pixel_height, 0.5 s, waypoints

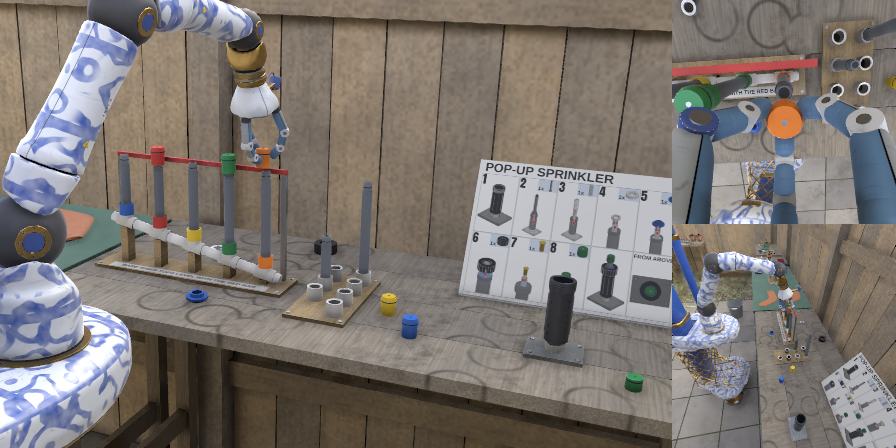R -138 292 1460, 12 96 26, 60 14 -79, 24, tips 0 -20 146, 18 11 146, -16 10 146. Base. Camera 581, 1 28 96, 100 -3 0

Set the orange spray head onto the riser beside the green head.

R264157277508500497485t500521490i473481482m525487484 B500500500
